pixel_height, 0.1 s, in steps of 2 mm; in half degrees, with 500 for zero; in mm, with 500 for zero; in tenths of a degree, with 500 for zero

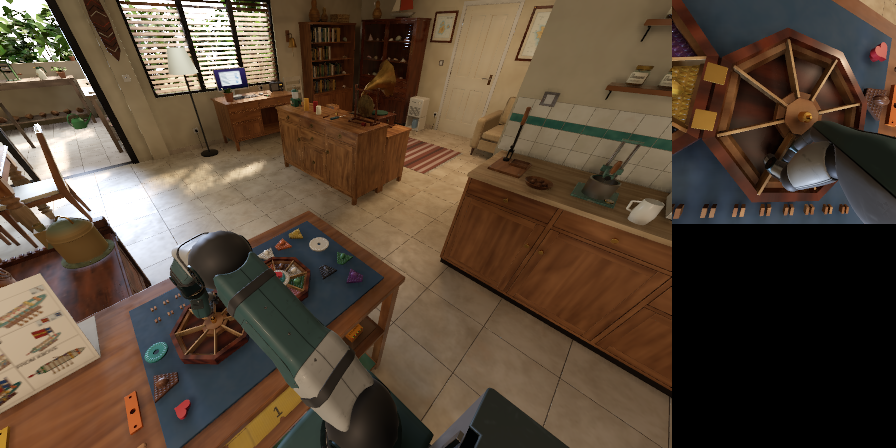R -447 754 523, -24 69 69, 4 71 -70, 0, tips 38 51 117, 21 46 119, 5 40 64. Base. Camera 1650, 0 61 79, 100 0 0

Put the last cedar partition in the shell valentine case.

R210301444500500500500t497501500i500500500m500500500 B500500500
